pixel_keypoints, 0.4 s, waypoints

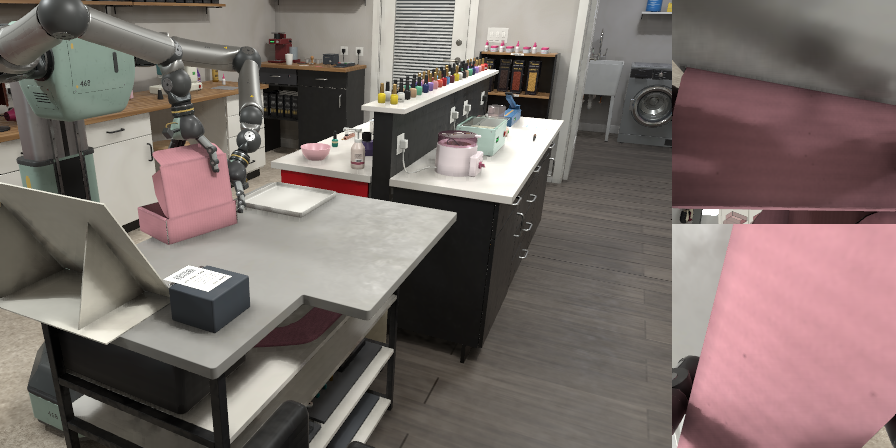R -389 -155 1545, 14 94 31, -95 4 31, 99, tips 0 -59 145, 23 57 147, 0 57 147, -23 57 147. L -354 -56 1663, -35 88 -33, 87 18 -45, 126, tips 0 84 138, 23 -71 148, 0 -86 138, -23 -87 137. Base. Camera 588, 1 -93 -36

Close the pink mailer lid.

R356352499384413504348419497t500500500i500500500m500500500r500500500 L397420501404476502363466496t500495503i500505501m500504503r500504503 B500500500
